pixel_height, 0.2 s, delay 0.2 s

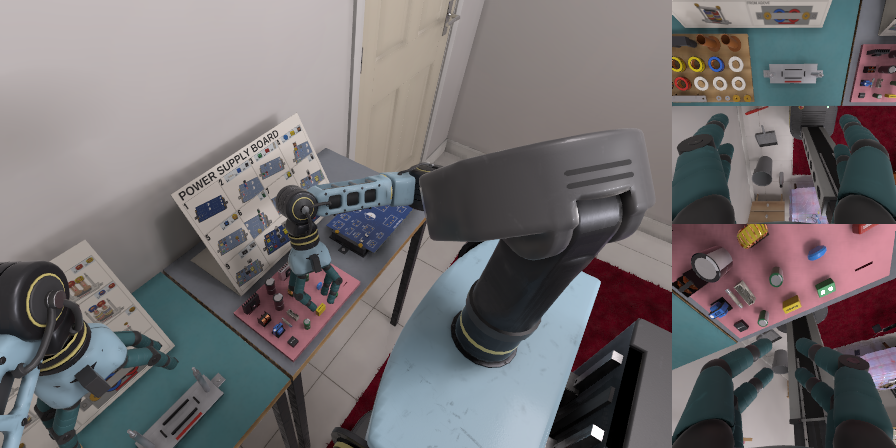R -26 704 435, 19 90 -38, 90 0 43, 24, tips 19 -20 131, 19 20 131, -19 20 131, -19 -20 131. L -269 495 164, 0 100 0, 61 0 79, 112, tips 19 66 131, 19 -66 131, -19 -66 131, -19 66 131. Base. Camera 814, 1 73 68, 100 -2 0

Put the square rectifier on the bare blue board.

R309310096500481501501t500500500i500500500m500500500r500500500 L115393319 B500500500
